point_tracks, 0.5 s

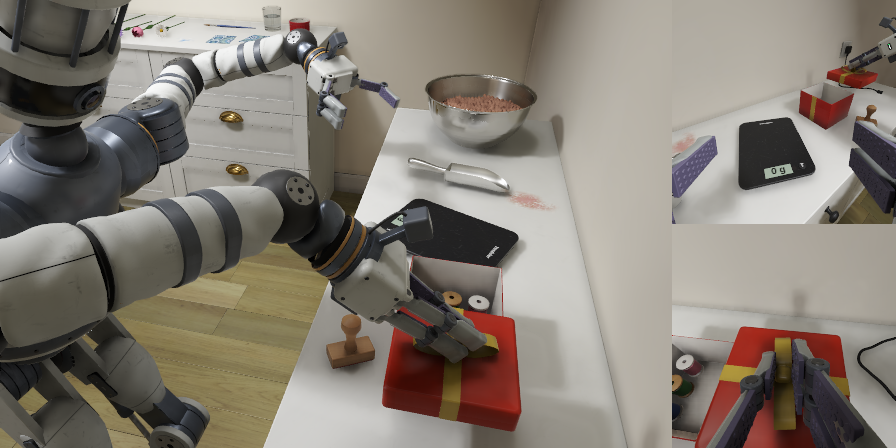R 129 114 565, 77 56 29, -10 56 -82, 16. L 63 -203 969, 58 66 -47, -79 32 -52, 120. Camera 569, 0 -83 -55
0: (371.1, 269.6, 0.531)
1: (455.5, 319.0, 0.580)
2: (458.3, 343.6, 0.551)
10: (331.4, 75.1, 1.025)
11: (339.6, 119.1, 0.932)
12: (398.0, 102.7, 1.006)

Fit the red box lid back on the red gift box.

0: (393.9, 201.3, 0.611)
1: (464.2, 251.0, 0.662)
2: (466.0, 267.3, 0.638)
10: (331.5, 75.1, 1.026)
11: (339.7, 119.1, 0.933)
12: (398.1, 102.7, 1.006)
